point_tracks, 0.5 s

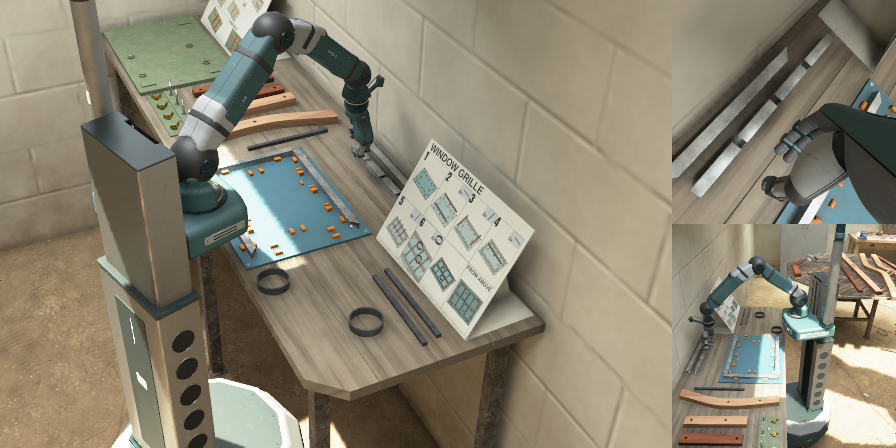R 56 -228 2538, -24 30 92, 32 92 -22, 29, tips 15 25 124, 21 69 125, 4 69 125. Base. Camera 1431, 0 -80 -60
0: (366.5, 124.3, 2.427)
1: (352.1, 133.7, 2.544)
2: (357.9, 149.6, 2.533)
3: (0.015, 0.025, 0.124)
4: (0.021, 0.069, 0.125)
5: (0.004, 0.069, 0.125)
base: (0.000, 0.000, 0.000)

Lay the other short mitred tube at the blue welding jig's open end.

0: (385.2, 128.0, 2.413)
1: (375.4, 132.5, 2.534)
2: (382.2, 148.5, 2.527)
5: (0.004, 0.068, 0.125)
